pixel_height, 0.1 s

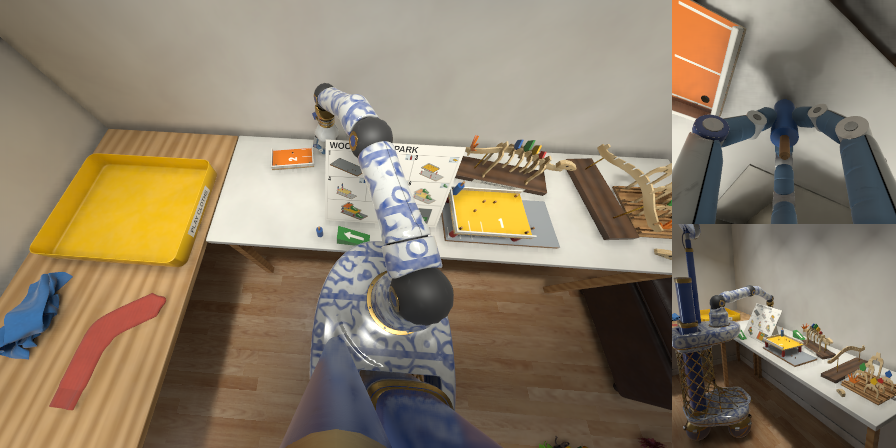R -35 745 660, 0 100 0, 100 0 2, 17, tips 0 -16 145, 14 9 146, -15 8 146. Base. Camera 785, 0 92 40, 100 0 0

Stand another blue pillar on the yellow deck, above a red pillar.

R327146067500500500503t500525483i468481473m533481473
